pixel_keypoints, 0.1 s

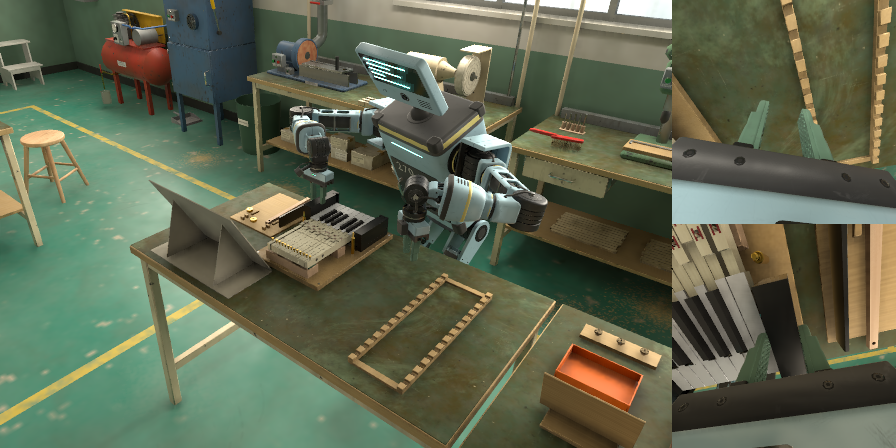R -67 -95 1972, -2 86 51, -75 -34 56, 36. L 222 86 1567, -1 86 50, 35 48 -81, 37. Base. Camera 1032, 1 -86 -50

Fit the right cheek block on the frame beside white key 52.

R482419500484464505480461495 L576490500 B500500500
